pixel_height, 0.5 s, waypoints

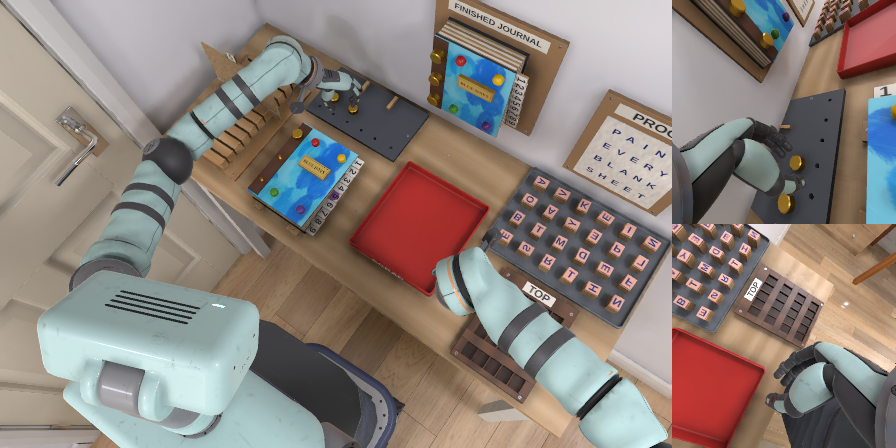R 70 861 227, -39 71 59, 39 71 -59, 19, tips 12 24 104, 20 55 105, 5 56 105. L -106 964 661, 0 100 0, -96 0 -27, 32, tips 13 -17 105, 20 -61 105, 6 -62 105. Base. Camera 1029, -12 92 36, 99 12 0

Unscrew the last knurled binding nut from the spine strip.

R440280168500500500501t500500500i500501500m500500500 L324105091499549500501t500500500i500500500m500500500 B500500500
